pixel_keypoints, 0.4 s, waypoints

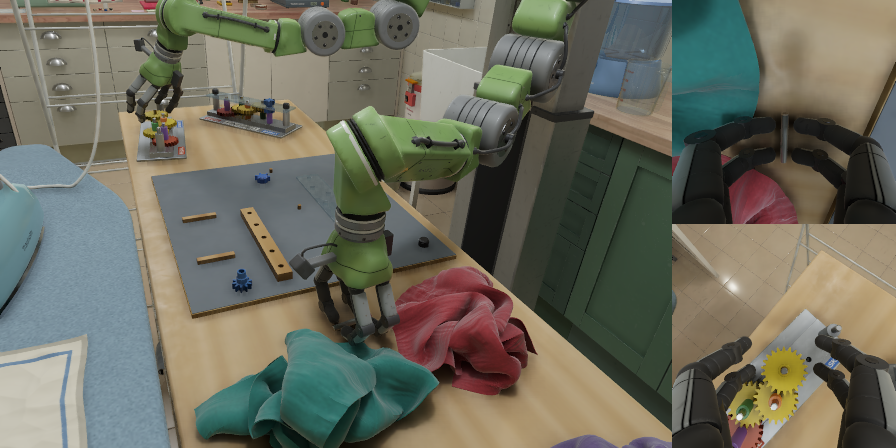R -446 -279 1230, -46 64 62, 46 -42 78, 70, tips 18 -43 147, 18 43 147, -18 43 147, -18 -43 147. L 21 137 686, -5 87 50, -51 -45 74, 17, tips 18 17 131, 18 -16 130, -18 -16 130, -18 16 131. Base. Camera 454, 4 -87 -49

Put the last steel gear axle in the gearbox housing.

R328265500300334498330319502t500500500i500500500m500500500r500500500 L520539501509643494519659508t500493500i500507500m500507500r500493500 B500500500
